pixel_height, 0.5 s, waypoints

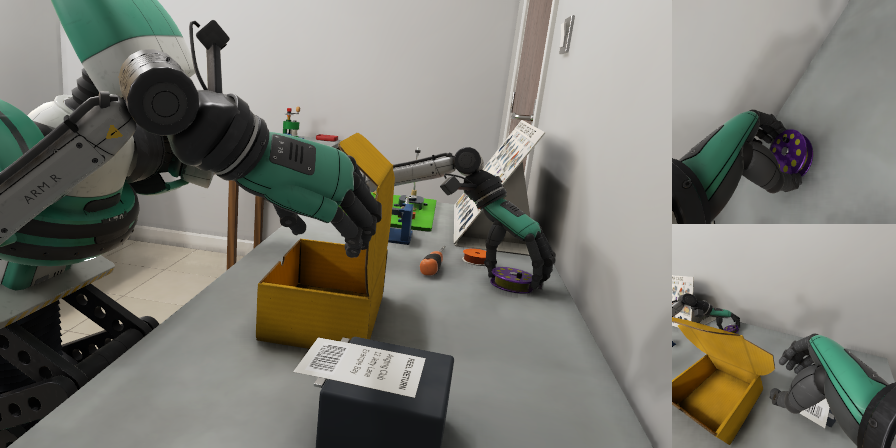R -1 147 553, 14 76 63, 99 -13 -8, 39, tips 15 20 124, 21 75 125, 4 74 125, -13 75 122, -27 77 109. L 346 323 947, 10 100 -1, -75 8 65, 66, tips 15 -8 124, 21 -89 126, 4 -88 125, -13 -89 122, -27 -85 109. Base. Camera 344, 2 26 97, 100 -8 0

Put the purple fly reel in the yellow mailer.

R324222197500500500501t500500500i500499500m500500500r500500500l500500500 L512257053500500500486t500484499i500510500m500507499r500503500l500500500 B500500500
